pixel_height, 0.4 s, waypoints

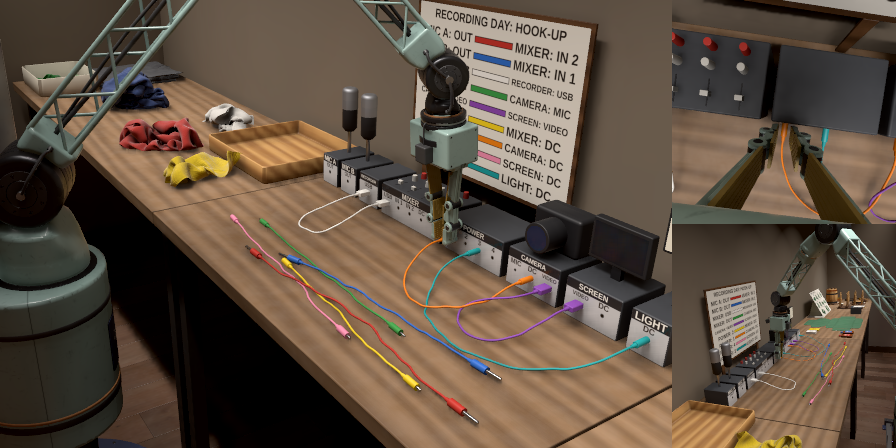R 236 629 1425, 8 99 6, 54 0 -84, 23. Base. Camera 686, 0 40 92, 100 -1 0

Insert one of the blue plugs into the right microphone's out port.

R428212099500481500500 B500500500
